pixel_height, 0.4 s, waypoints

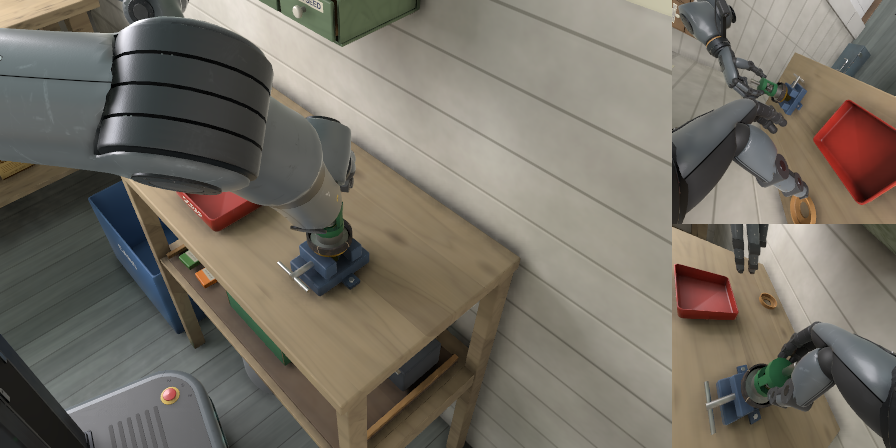R -42 637 643, 1 100 0, 12 0 99, 42, tips 17 17 124, 26 76 125, 6 76 125, -14 43 56. L -216 620 844, 27 94 20, -59 0 81, 88, tips 17 5 124, 28 -99 125, 6 -99 125, -13 -40 67. Base. Camera 788, -3 73 69, 100 4 0

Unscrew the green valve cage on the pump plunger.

R326203151500402500485t502518497i499490499m500492498r500500500 L229120168500500500499t500500499i500501500m500500500r500500500 B500500500
